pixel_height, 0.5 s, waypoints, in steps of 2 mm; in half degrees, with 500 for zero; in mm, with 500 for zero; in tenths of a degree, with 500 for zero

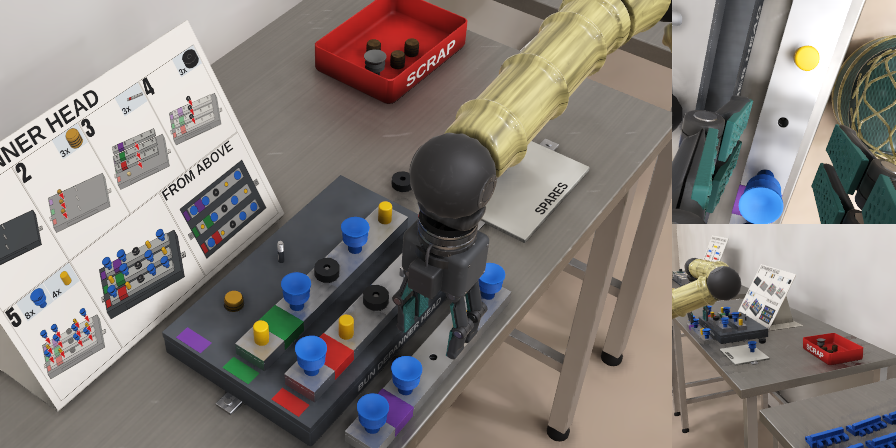R 118 936 788, 0 100 0, 80 0 -60, 56. Base. Camera 1871, 0 70 71, 100 0 0

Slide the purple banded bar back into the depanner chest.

R432355436 B500500500
